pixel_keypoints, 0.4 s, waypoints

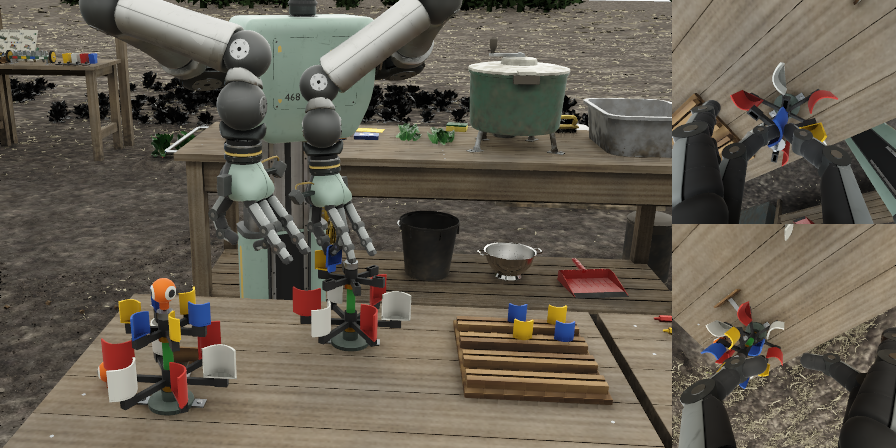R -149 37 1213, -1 95 32, 84 19 -51, 34, tips 0 -27 129, 23 102 129, 0 25 131, -23 101 131. L -11 45 1430, 6 97 23, -71 -11 69, 0, tips 0 8 144, 23 -78 145, 0 -7 146, -23 -88 141. Base. Camera 1550, 1 -95 -31

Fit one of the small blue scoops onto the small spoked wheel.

R408427500395527501423537499t500500500i500500501m500501500r500502498 L483449501486539497494540497t500486492i500500500m500523487r500499500 B500500500
